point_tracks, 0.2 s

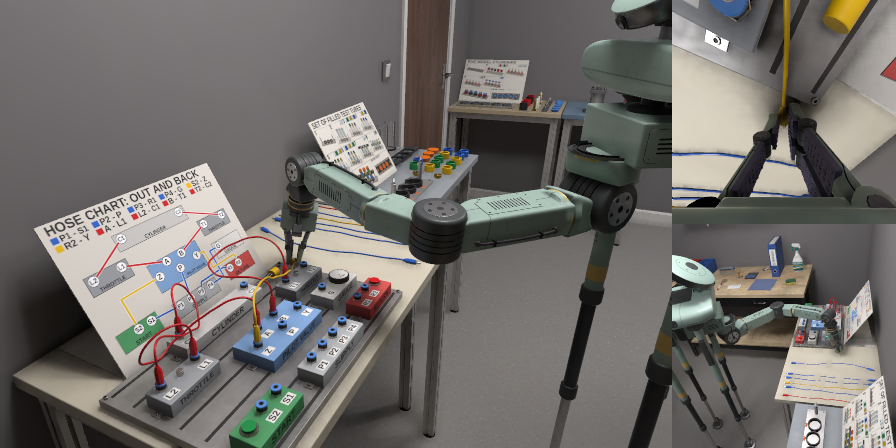R -104 77 1208, -14 82 56, -99 -13 -6, 11. Base. Camera 579, -3 -92 -40
0: (298.5, 214.3, 1.141)
1: (299.8, 254.4, 1.209)
2: (287.6, 252.8, 1.207)
base: (0.000, 0.000, 0.000)

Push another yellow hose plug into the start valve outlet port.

0: (298.2, 210.4, 1.137)
1: (297.4, 250.6, 1.205)
2: (289.5, 249.6, 1.203)
